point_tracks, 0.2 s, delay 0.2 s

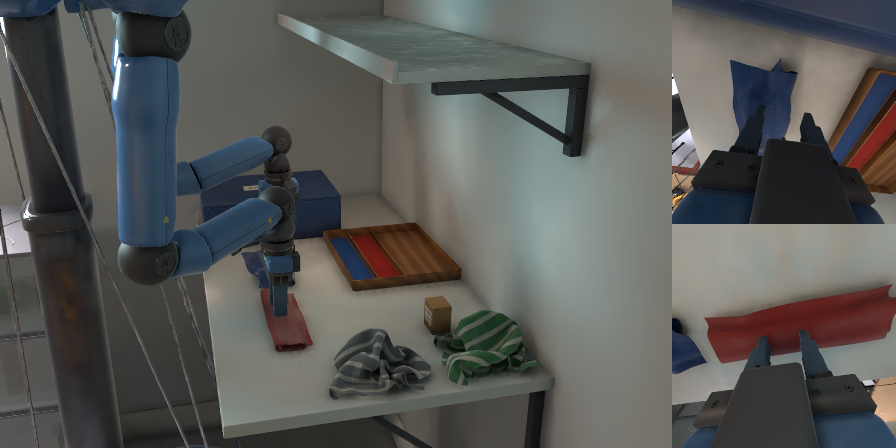R -122 171 1484, -1 94 35, 22 34 -91, 43. L -141 9 1774, 1 94 35, 97 -9 21, 51. Base. Camera 709, -1 -94 -35
0: (276.2, 251.2, 1.443)
1: (275.3, 297.1, 1.513)
2: (279.8, 310.3, 1.455)
10: (277.3, 181.1, 1.733)
11: (293.2, 225.2, 1.782)
12: (265.3, 227.8, 1.767)
base: (0.000, 0.000, 0.000)

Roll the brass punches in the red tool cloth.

0: (264.0, 253.9, 1.437)
1: (263.2, 299.7, 1.507)
2: (267.1, 313.2, 1.450)
10: (277.4, 181.0, 1.733)
11: (293.3, 225.1, 1.782)
12: (265.4, 227.7, 1.767)
